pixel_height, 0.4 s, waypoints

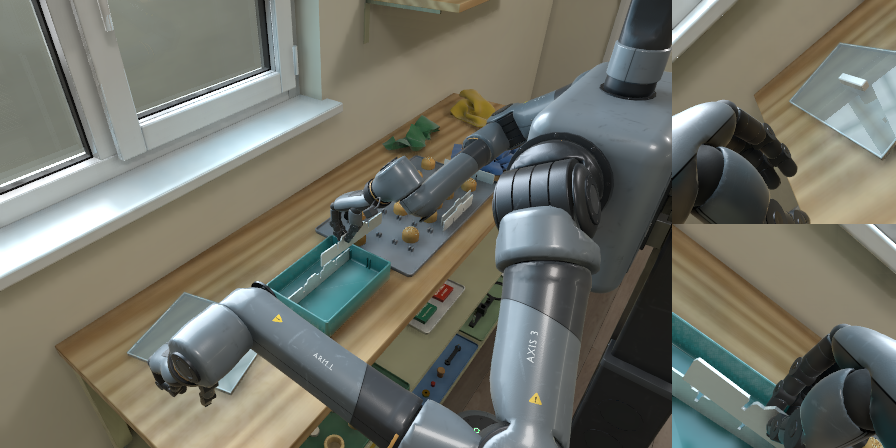R 12 681 888, -8 100 1, -79 -7 61, 0, tips 17 40 123, 24 55 124, 6 54 124, -14 42 56. L -222 633 446, 0 100 0, 77 0 -64, 29, tips 17 -24 123, 26 -70 125, 6 -70 124, -13 -40 67. Base. Camera 801, -1 59 81, 100 1 0

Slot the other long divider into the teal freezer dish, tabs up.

R329266110500499503500t502516494i499490496m500492496r500500501 L195388168500500500501t500500500i500500499m500500500r500500500 B500500500
